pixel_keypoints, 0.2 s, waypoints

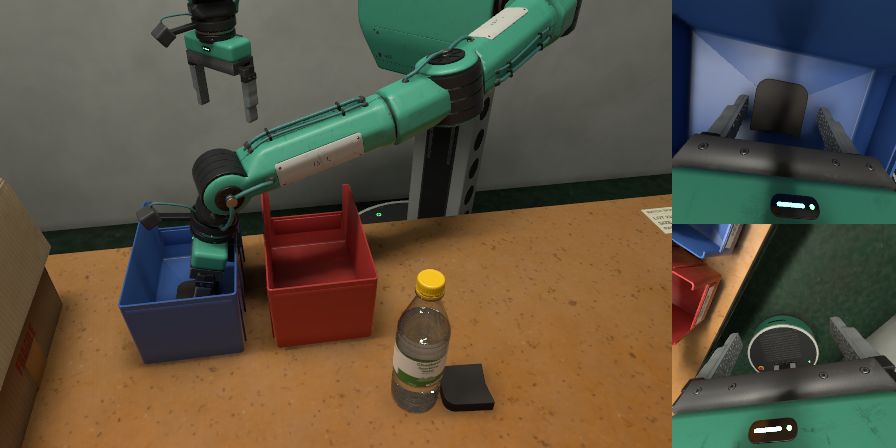R -193 -209 905, 1 79 62, -81 -36 47, 110. L -218 104 820, -30 78 55, -17 -61 77, 86. Camera 607, -1 -79 -61

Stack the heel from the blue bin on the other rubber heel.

R380219500417336500365309500 L376509499364574481363617519
